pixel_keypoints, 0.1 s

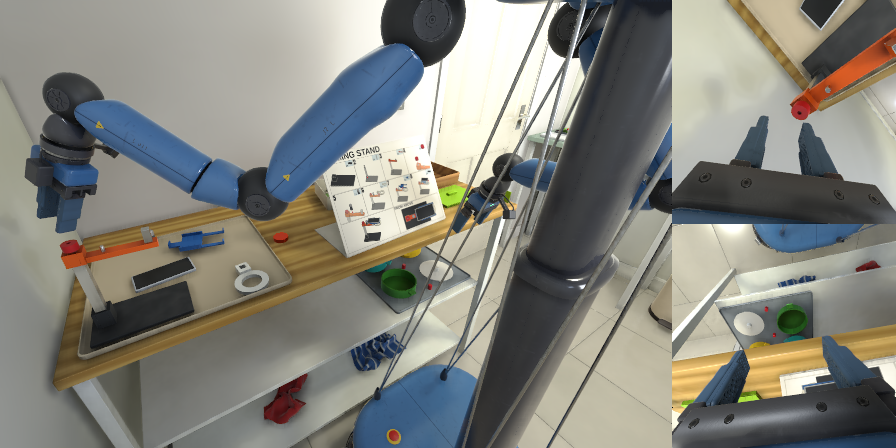R 418 -2 991, -17 66 73, -86 26 -44, 94. L -505 -11 567, -44 83 35, 83 52 -19, 40. Base. Camera 538, -1 -87 -50

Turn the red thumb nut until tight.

R650457500 L226399496236500512205479489 B500500500
